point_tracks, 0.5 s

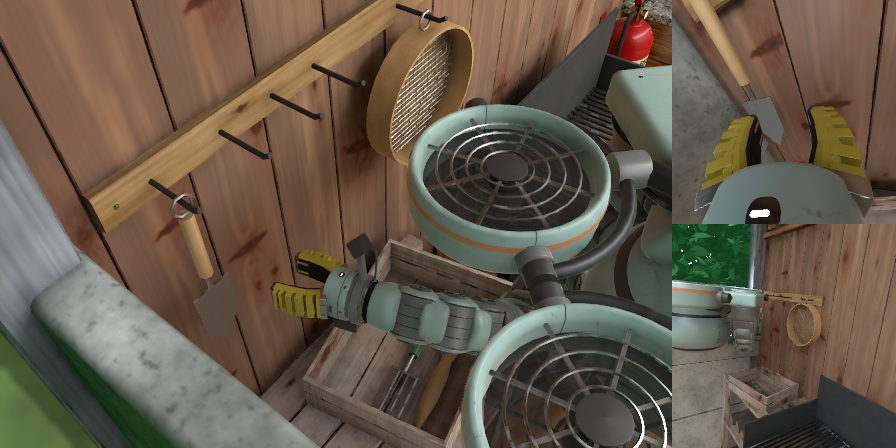R -63 78 908, -90 -22 37, 43 -56 70, 50. Camera 1226, -6 -67 -74
0: (368.3, 300.3, 0.863)
1: (279.4, 293.2, 0.883)
2: (302.8, 262.9, 0.932)

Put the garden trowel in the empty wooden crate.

0: (345.6, 286.2, 0.821)
1: (249.0, 286.7, 0.816)
2: (265.9, 246.7, 0.860)
